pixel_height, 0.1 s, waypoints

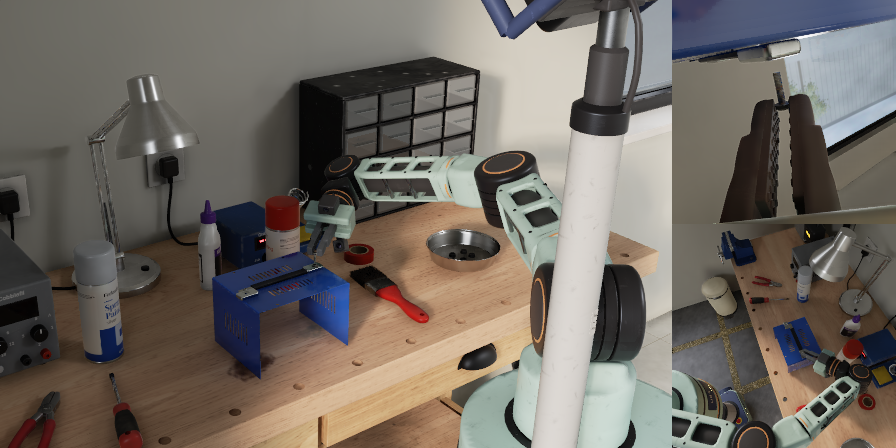R -30 721 1464, -28 28 -92, 96 0 -29, 7. Camera 884, 1 41 91, 100 -2 0

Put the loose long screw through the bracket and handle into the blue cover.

R311258157500500500497
